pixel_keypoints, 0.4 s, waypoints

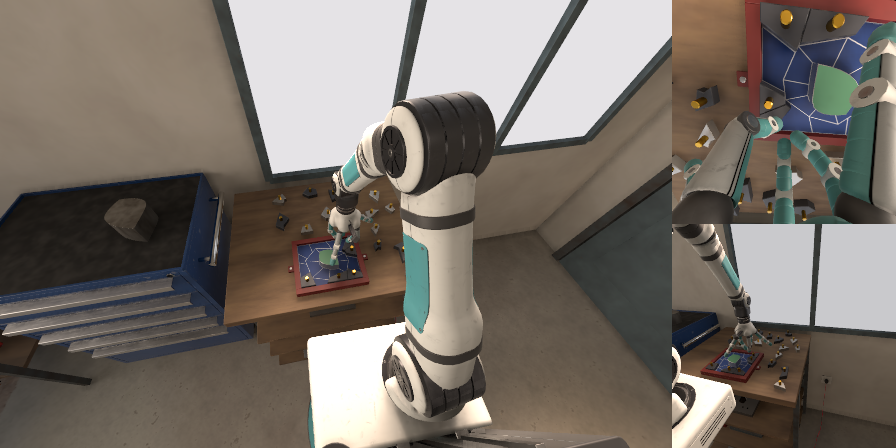R 29 46 880, 0 63 78, -79 -48 38, 16, tips 0 -16 147, 113 -37 129, 9 13 146, -9 13 146, -111 -36 131. Base. Camera 804, 0 -62 -79

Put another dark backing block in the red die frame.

R514436609517476598508467600t500500500i501500499m501500500r500499500l498500498 B500500500
